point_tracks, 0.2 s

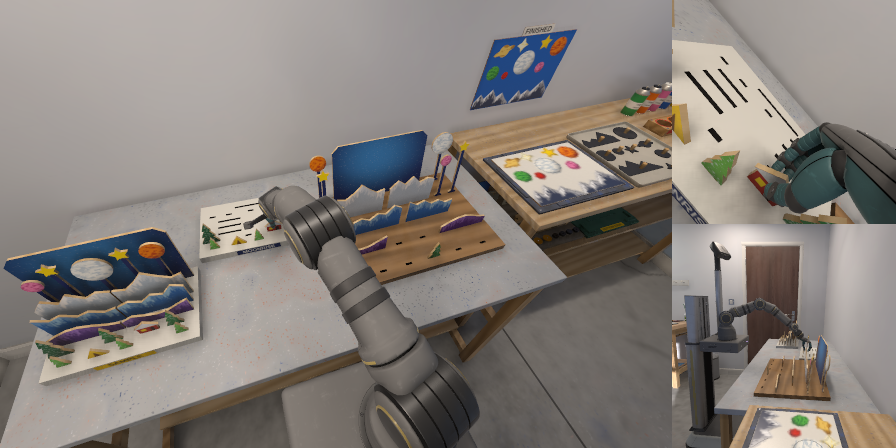R -196 -4 935, -1 64 77, -35 -73 59, 10, tips 12 28 104, 17 51 105, 3 50 105. Base. Head -18 49. Camera 760, 0 -66 -75
0: (264.4, 193.8, 0.842)
1: (271.9, 225.3, 0.926)
2: (269.8, 218.2, 0.943)
3: (0.012, 0.028, 0.104)
4: (0.017, 0.051, 0.105)
5: (0.003, 0.050, 0.105)
base: (0.000, 0.000, 0.000)
head: (-0.314, 0.855)

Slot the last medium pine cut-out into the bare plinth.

0: (264.4, 193.8, 0.842)
1: (272.2, 226.0, 0.924)
2: (269.6, 217.6, 0.945)
3: (0.012, 0.026, 0.104)
4: (0.017, 0.053, 0.105)
5: (0.003, 0.054, 0.105)
